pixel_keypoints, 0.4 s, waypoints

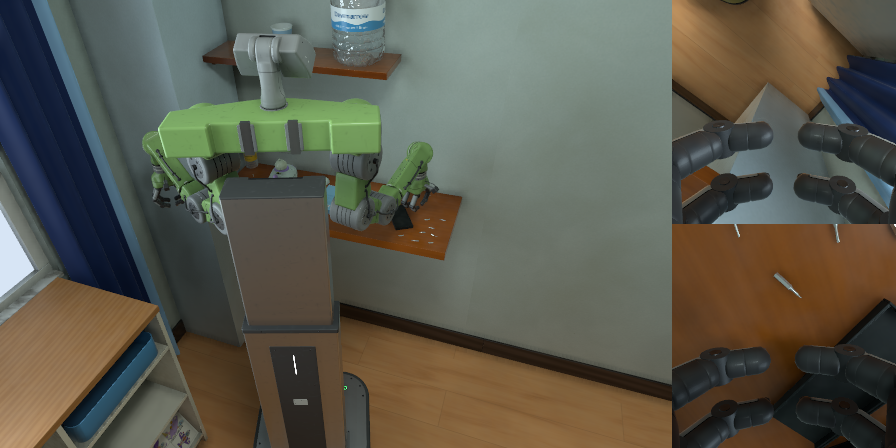R 311 -72 1917, 6 71 70, -66 55 -51, 14, tips 18 -15 130, 18 15 131, -18 15 130, -18 -15 130. L -600 -74 1817, 5 79 62, -95 22 -22, 14, tips 18 15 131, 18 -14 130, -18 -14 130, -18 15 130. Base. Camera 2093, -4 -79 -61

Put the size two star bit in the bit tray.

R600443492598479487598484487t500500500i500500500m500499500r500501500 L329428500332470499344466501t500500499i500500500m500500500r500500500 B500500500
